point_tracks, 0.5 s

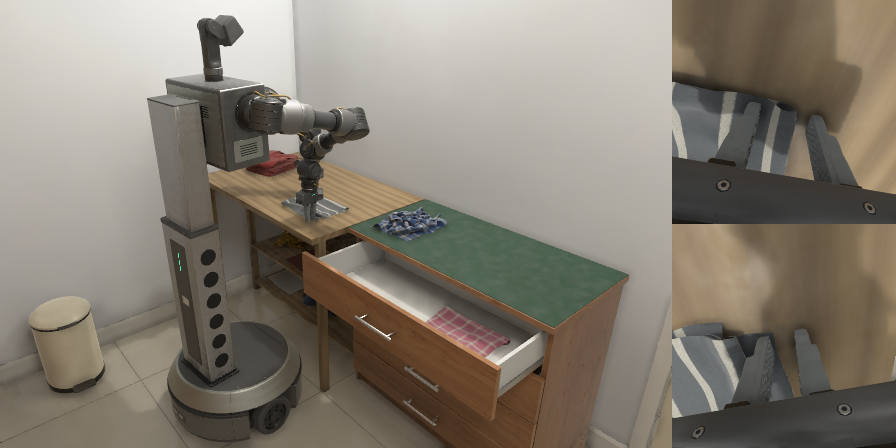R -106 -27 2184, 1 91 40, -71 29 -64, 21. L -114 -137 2426, -2 92 39, 75 -24 62, 43. Base. Camera 1670, -2 -91 -41
0: (308.5, 189.2, 2.136)
1: (313.0, 215.1, 2.197)
2: (305.6, 217.9, 2.171)
10: (310.3, 168.0, 2.379)
11: (315.5, 191.7, 2.445)
12: (304.9, 194.6, 2.406)
base: (0.000, 0.000, 0.000)

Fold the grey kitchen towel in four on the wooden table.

0: (310.0, 188.3, 2.137)
1: (314.4, 214.2, 2.198)
2: (307.0, 217.0, 2.172)
10: (310.3, 168.2, 2.380)
11: (315.5, 191.9, 2.445)
12: (305.0, 194.7, 2.407)
